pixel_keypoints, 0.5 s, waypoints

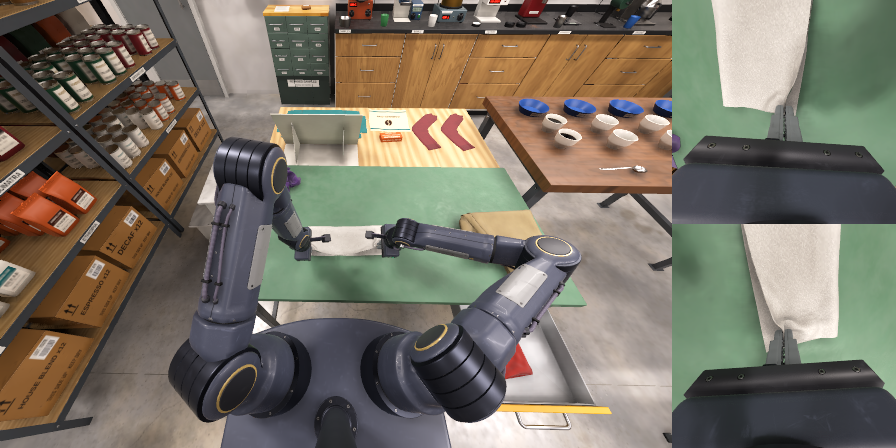R 172 85 870, -15 26 95, 1 -96 27, 2. L -104 98 863, 9 29 95, 0 96 -30, 2. Base. Head 0 55. Camera 1593, 0 -57 -82

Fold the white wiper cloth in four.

R556525506544540503543528507 L465529506472545504472532508 B500500500 E501499
